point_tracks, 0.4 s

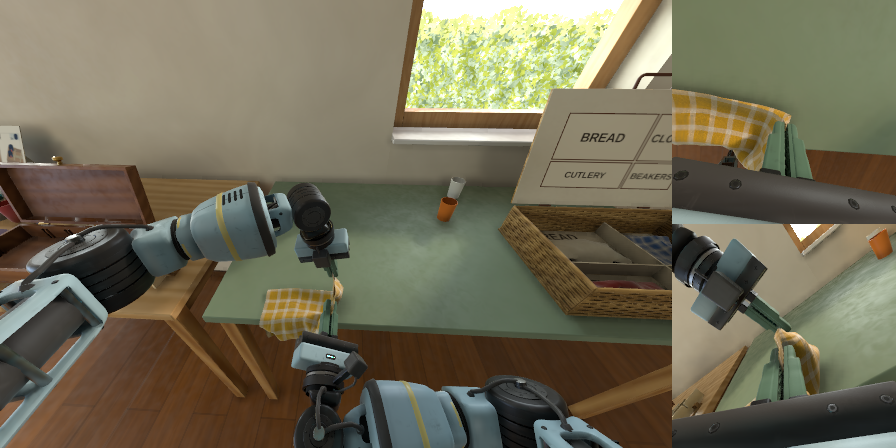R -13 180 485, 6 -63 78, 91 35 22, 3. L -8 117 553, 21 71 67, 98 -13 -17, 2. Base. Head 3 39. Camera 541, 0 -78 -63
0: (323.7, 368.9, 0.392)
1: (324.2, 304.7, 0.483)
2: (333.7, 307.5, 0.488)
10: (319.2, 237.6, 0.473)
11: (336.1, 269.8, 0.552)
12: (327.4, 270.6, 0.555)
base: (0.000, 0.000, 0.000)
head: (0.050, 0.680)

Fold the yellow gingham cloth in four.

0: (321.3, 368.6, 0.390)
1: (322.6, 304.6, 0.482)
2: (331.3, 307.0, 0.486)
10: (317.2, 236.7, 0.473)
11: (334.9, 269.2, 0.550)
12: (325.4, 270.1, 0.554)
